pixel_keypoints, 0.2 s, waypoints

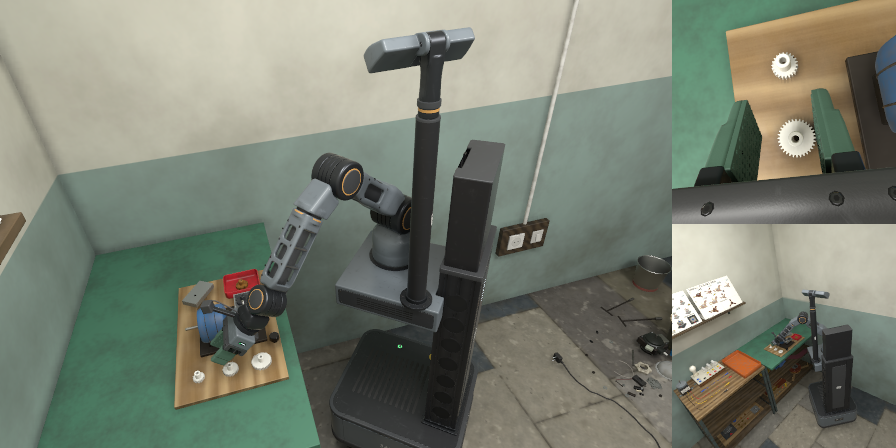R -286 313 1056, -66 70 27, -24 -54 81, 40. Base. Camera 931, -6 -82 -56

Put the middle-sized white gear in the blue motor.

R414645505385705505385677504 B500500500
